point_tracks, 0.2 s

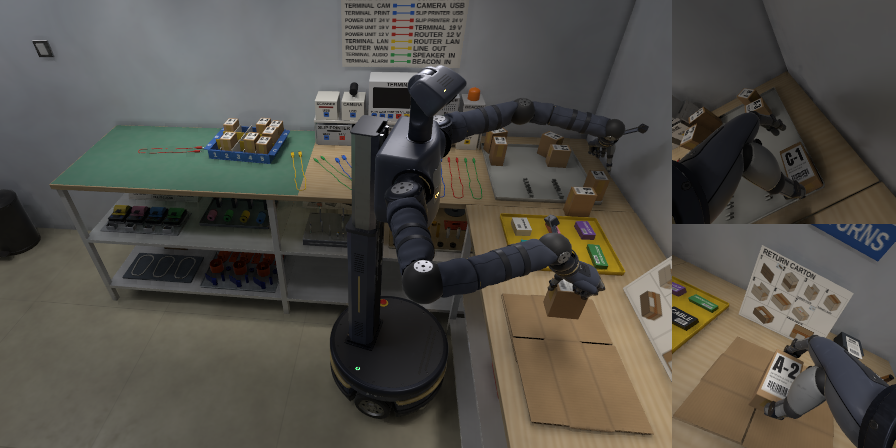R 609 167 1146, 7 60 80, 99 7 -13, 73, tips 15 2 125, 24 91 126, 6 91 125, -10 43 56, -22 42 51. L 1050 -244 1723, 28 77 57, -15 62 -77, 89, tips 15 5 124, 24 -99 125, 6 -99 126, -10 -40 66, -21 -39 59. Base. Camera 1091, -3 -78 -62
0: (587.5, 263.2, 1.049)
1: (550.4, 285.8, 1.152)
2: (588.5, 288.9, 1.139)
3: (0.015, 0.002, 0.125)
4: (0.024, 0.091, 0.126)
5: (0.006, 0.091, 0.125)
6: (-0.010, 0.043, 0.056)
7: (-0.022, 0.042, 0.051)
10: (605.7, 133.2, 1.655)
11: (608.2, 167.8, 1.681)
12: (599.3, 153.5, 1.765)
13: (0.015, 0.005, 0.124)
14: (0.024, -0.099, 0.125)
15: (0.006, -0.099, 0.126)
16: (-0.010, -0.040, 0.066)
17: (-0.021, -0.039, 0.059)
base: (0.000, 0.000, 0.000)

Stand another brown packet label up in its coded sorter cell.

0: (587.4, 263.0, 1.049)
1: (553.4, 285.8, 1.151)
2: (585.4, 288.5, 1.140)
3: (0.016, 0.026, 0.124)
4: (0.023, 0.079, 0.126)
5: (0.006, 0.078, 0.123)
6: (-0.010, 0.043, 0.055)
7: (-0.021, 0.041, 0.052)
10: (604.3, 136.1, 1.663)
11: (606.8, 170.5, 1.689)
12: (598.0, 156.2, 1.773)
15: (0.006, -0.099, 0.125)
16: (-0.010, -0.040, 0.065)
